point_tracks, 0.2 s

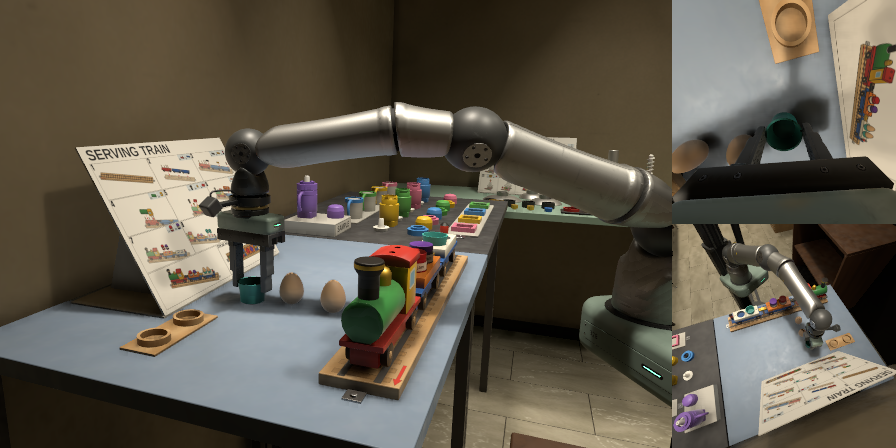R -146 100 904, -1 98 20, -86 -11 49, 51. Camera 318, 1 -98 -20
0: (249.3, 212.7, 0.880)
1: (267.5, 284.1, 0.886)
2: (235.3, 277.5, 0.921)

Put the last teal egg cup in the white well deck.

0: (249.3, 212.6, 0.880)
1: (266.3, 283.7, 0.888)
2: (236.5, 277.6, 0.920)
